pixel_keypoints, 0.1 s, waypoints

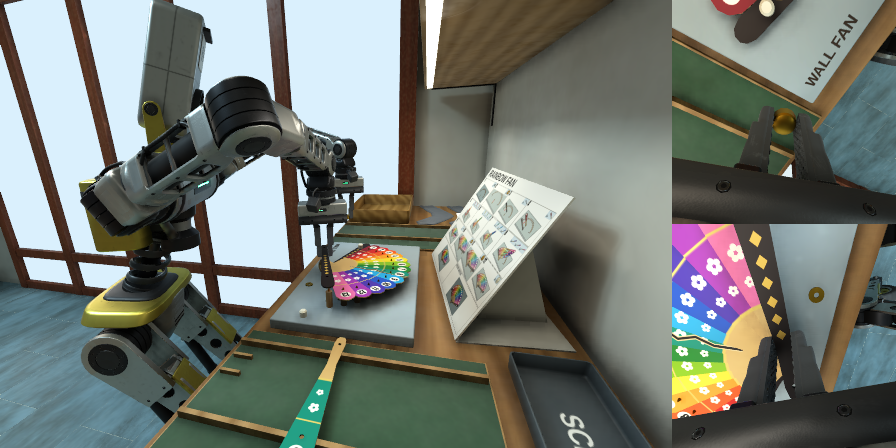R -27 65 750, 4 96 27, -100 6 -6, 15. L 35 -31 1010, 4 96 27, -100 4 0, 20. Base. Camera 1186, -4 -96 -27

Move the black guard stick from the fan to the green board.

R475465441483542443474542444 L508430499507485499513484499 B500500500
